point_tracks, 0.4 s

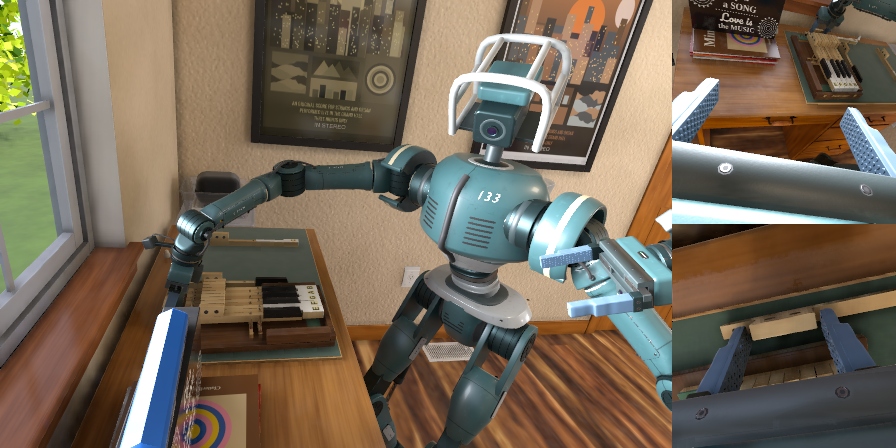R -391 187 952, -39 87 30, -20 -40 89, 63. L 337 88 600, -94 22 25, 13 -46 88, 110. Base. Camera 631, 11 -92 -39
0: (183.7, 259.3, 0.916)
1: (166.5, 312.6, 0.915)
2: (172.4, 292.3, 0.989)
10: (653.0, 266.3, 0.570)
11: (546.5, 258.6, 0.657)
12: (578.7, 310.1, 0.543)
base: (0.000, 0.000, 0.000)

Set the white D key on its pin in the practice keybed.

0: (183.7, 259.2, 0.916)
1: (167.5, 309.5, 0.925)
2: (171.7, 294.8, 0.979)
